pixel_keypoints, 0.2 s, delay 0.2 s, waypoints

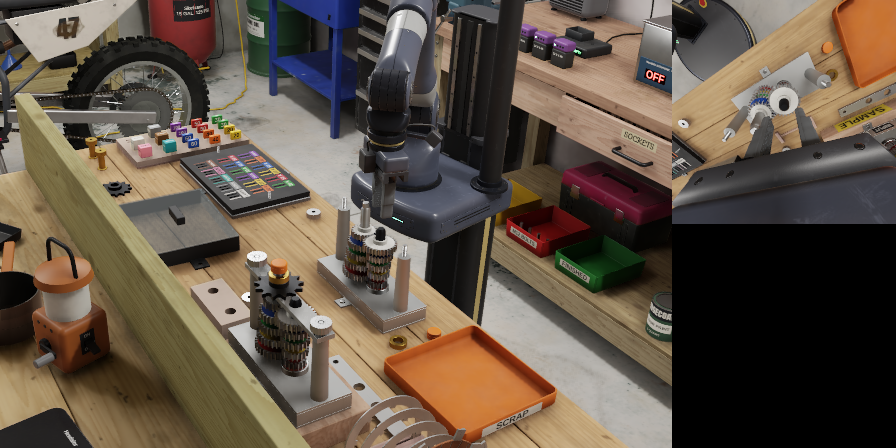R 84 -33 1595, -3 87 49, 31 47 -83, 34. Base. Camera 959, 3 -87 -49

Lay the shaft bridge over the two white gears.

R549374496540455497550475497 B500501500
